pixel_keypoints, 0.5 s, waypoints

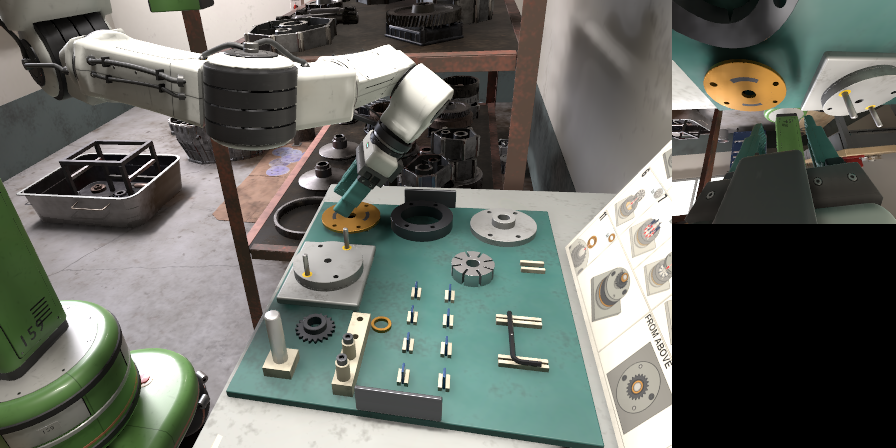R 14 -45 880, -56 69 46, 0 55 -84, 56. Base. Camera 507, -8 -85 -52

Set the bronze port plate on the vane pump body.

R552419519512462530503495536 B500500500
